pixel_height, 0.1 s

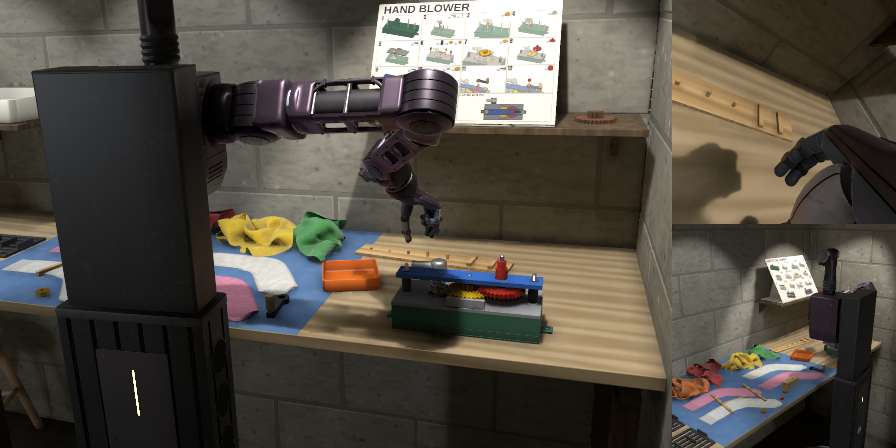R 158 448 1370, 0 100 0, 85 0 53, 42, tips 13 12 104, 19 67 105, 5 67 105, -8 34 55, -18 33 50. Base. Camera 579, -1 29 96, 100 4 0

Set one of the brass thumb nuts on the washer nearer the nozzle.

R419234129t500500500i500500500m500500500r499500500l500500499 B489506511
